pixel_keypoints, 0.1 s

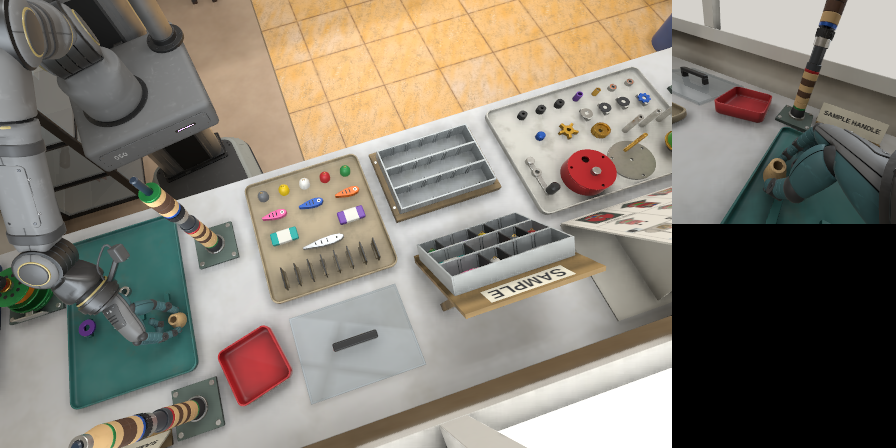R -297 178 637, 53 17 83, 28 89 -36, 13, tips 13 20 105, 13 56 106, 5 37 62. Base. Camera 1419, -6 -35 -93

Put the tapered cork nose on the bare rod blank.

R265649488336634487337650494t501506499i501494498m500500500 B500500500
